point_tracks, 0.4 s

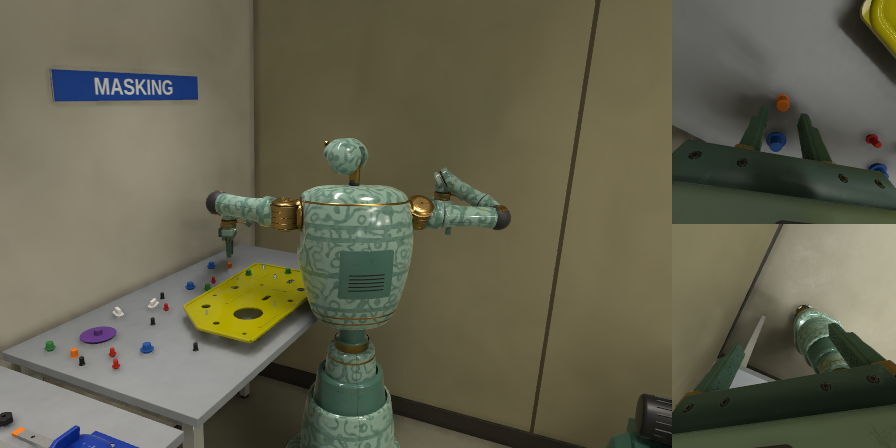R 433 17 2133, -3 97 25, 37 24 -90, 110. L -469 128 2260, -2 97 25, 3 25 -97, 38. Base. Camera 794, 3 -97 -26
0: (441.1, 198.8, 2.103)
1: (430.5, 223.3, 2.191)
2: (447.7, 231.0, 2.074)
10: (228.1, 225.8, 2.230)
11: (227.8, 254.1, 2.232)
12: (230.1, 250.0, 2.288)
base: (0.000, 0.000, 0.000)

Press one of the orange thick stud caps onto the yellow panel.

10: (228.1, 227.8, 2.233)
11: (227.8, 256.0, 2.235)
12: (230.0, 251.9, 2.291)
